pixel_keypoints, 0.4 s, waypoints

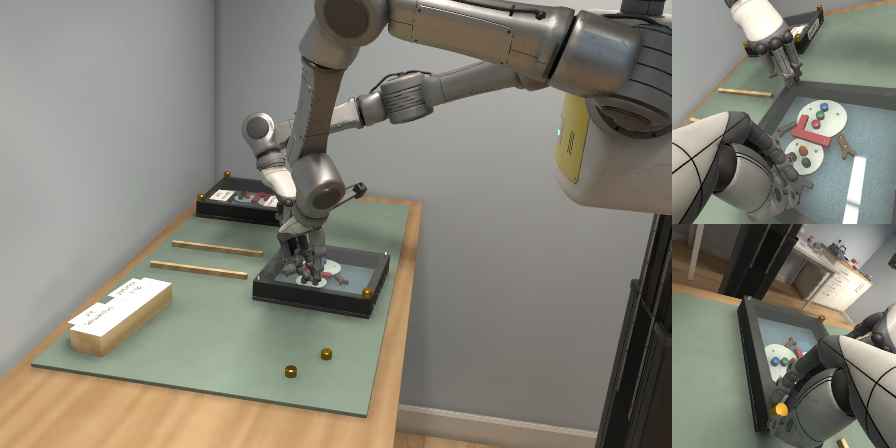R -99 20 1551, -7 93 35, 61 32 -72, 9, tips 16 36 134, 26 61 135, 7 63 135, -11 43 67. L -45 94 1355, 18 92 35, 61 17 -77, 5, tips 17 -40 135, 26 -61 135, 7 -61 135, -11 -43 71. Base. Camera 635, 6 -93 -35

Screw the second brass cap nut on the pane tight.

R457435502455510500455515502t501517494i498491497m500490495r500501495 L464491502482578499471573504t500500500i500499500m502483507r500500500 B500500500
